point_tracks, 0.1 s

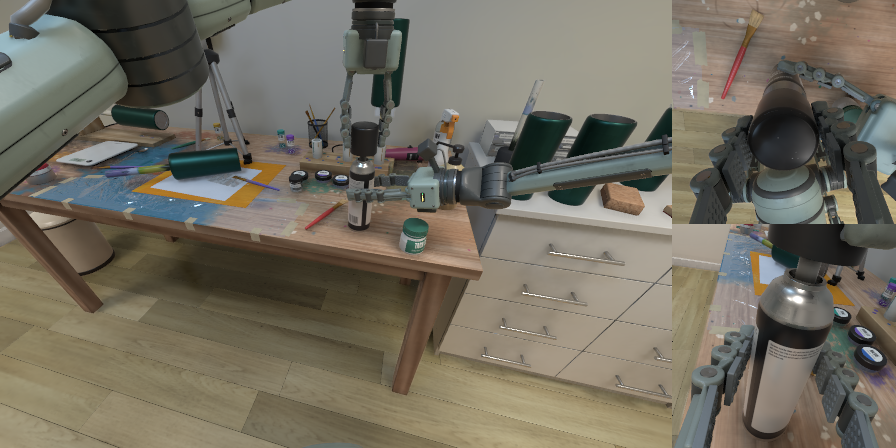R 54 -77 564, -86 -6 51, 46 -53 72, 51. L 54 -165 500, -1 80 60, 100 -4 7, 51. Camera 1068, 0 -80 -60
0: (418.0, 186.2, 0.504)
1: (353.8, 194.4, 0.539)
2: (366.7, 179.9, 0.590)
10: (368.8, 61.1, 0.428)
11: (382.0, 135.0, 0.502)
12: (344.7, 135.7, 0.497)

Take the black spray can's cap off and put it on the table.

0: (418.0, 186.2, 0.504)
1: (354.8, 193.3, 0.542)
2: (366.0, 180.8, 0.587)
10: (370.2, 48.6, 0.417)
11: (380.8, 126.0, 0.491)
12: (347.8, 126.5, 0.487)
